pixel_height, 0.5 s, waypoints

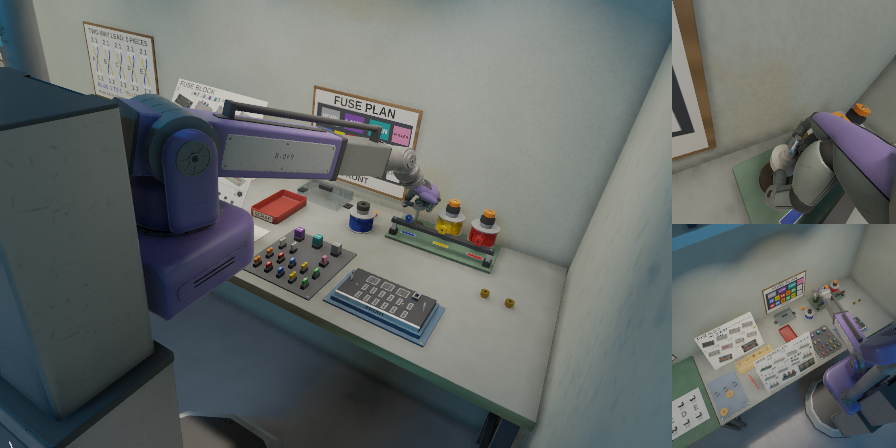R 308 582 1168, -5 94 34, 99 0 13, 14, tips 17 23 104, 17 72 105, 7 32 76, -8 29 69, -16 30 60. Base. Camera 656, 5 49 87, 100 -10 0

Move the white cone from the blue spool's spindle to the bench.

R422186144500500500486t500507498i501494498m500499495r500499496l500501498 B500500501
